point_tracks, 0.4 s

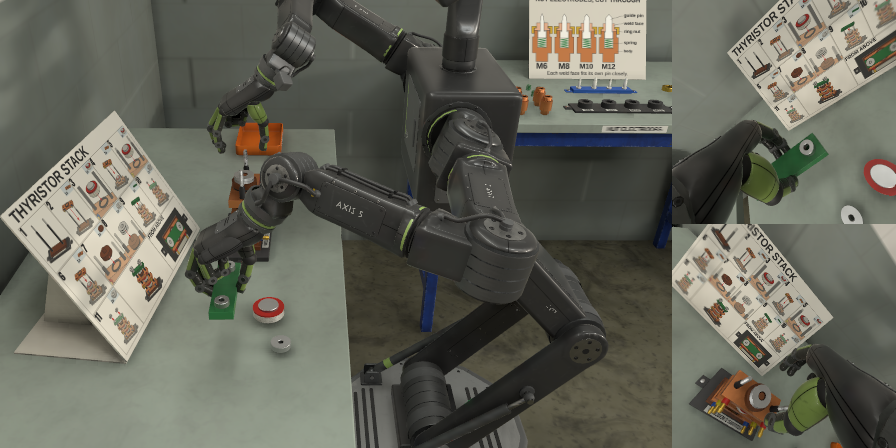R -183 -155 1306, -2 81 58, -100 2 -6, 63, tips 15 8 125, 24 86 125, 6 86 125, -10 41 66, -21 39 59. L -169 93 1027, -1 86 51, 100 1 0, 29, tips 15 -25 124, 23 -70 125, 5 -70 125, -10 -43 56, -22 -42 51. Base. Camera 755, 2 -86 -51
0: (236.8, 86.4, 1.236)
1: (262.5, 143.4, 1.308)
2: (219.6, 144.0, 1.304)
3: (0.015, 0.008, 0.125)
4: (0.024, 0.086, 0.125)
5: (0.006, 0.086, 0.125)
6: (-0.010, 0.041, 0.066)
7: (-0.021, 0.039, 0.059)
10: (218.8, 216.2, 0.966)
11: (240.9, 284.0, 1.027)
12: (208.7, 283.5, 1.027)
13: (0.015, -0.025, 0.124)
14: (0.023, -0.070, 0.125)
15: (0.005, -0.070, 0.125)
16: (-0.010, -0.043, 0.056)
17: (-0.022, -0.042, 0.051)
base: (0.000, 0.000, 0.000)

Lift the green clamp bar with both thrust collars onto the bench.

0: (236.5, 86.4, 1.236)
1: (262.4, 143.4, 1.308)
2: (219.5, 144.1, 1.303)
4: (0.023, 0.087, 0.125)
10: (221.6, 274.8, 0.992)
11: (238.5, 337.5, 1.053)
12: (216.4, 337.1, 1.053)
13: (0.019, -0.065, 0.106)
14: (0.021, -0.047, 0.117)
15: (0.005, -0.049, 0.116)
16: (-0.010, -0.042, 0.056)
